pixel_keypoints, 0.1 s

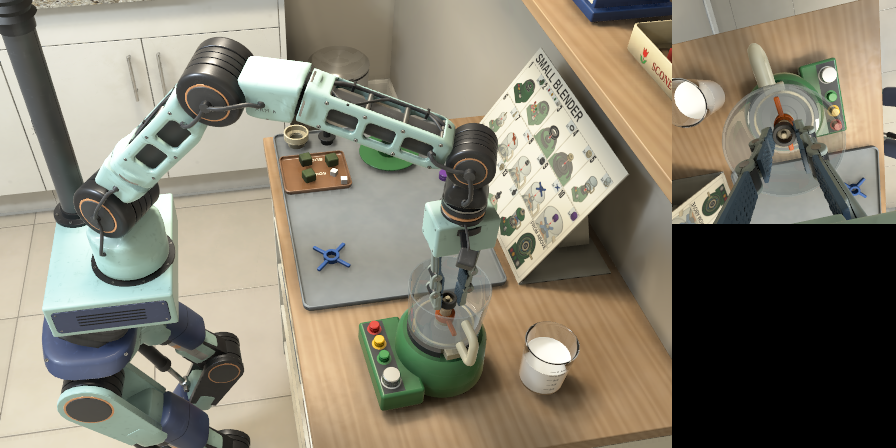R 180 112 1168, 0 72 70, -97 16 -16, 28. Base. Camera 1080, 0 -72 -70

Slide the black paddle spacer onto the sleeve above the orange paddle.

R620528504616605502605608506 B500500500
